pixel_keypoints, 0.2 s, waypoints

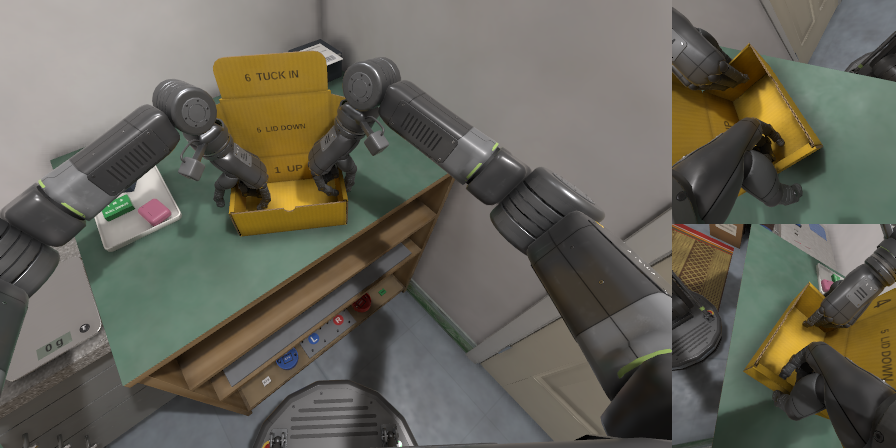R 7 -72 638, 26 53 81, -96 26 13, 4, tips 15 32 123, 19 57 123, 6 45 64, -10 44 58, -21 42 51. L -194 -41 637, -35 58 74, -93 -8 -37, 42, tips 15 -8 124, 15 -85 125, 6 -44 75, -10 -40 66, -21 -39 60. Base. Head -2 52. Camera 1366, -1 -58 -82

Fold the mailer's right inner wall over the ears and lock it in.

R506367478507438486499440478t501509498i498497499m500499507r500496504l500498506 L416414520388473510425478519t501499500i498475496m500500500r500500499l500500499 B500500500 E498500
